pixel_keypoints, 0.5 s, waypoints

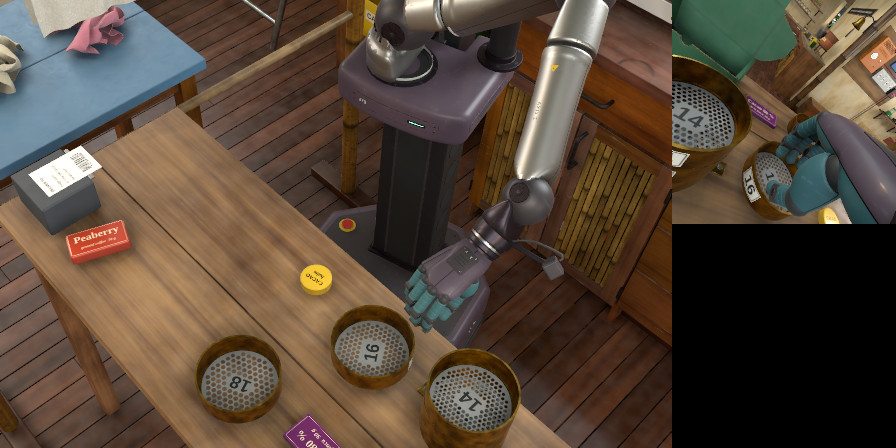R 157 150 1271, -25 70 67, -76 29 -58, 29, tips 15 25 124, 21 68 125, 4 69 125, -13 68 122, -27 71 109. Camera 1212, 1 -63 -78

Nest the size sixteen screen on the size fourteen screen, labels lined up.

R599571545588634543566652541t500500500i500500500m500500500r500500500l500500500
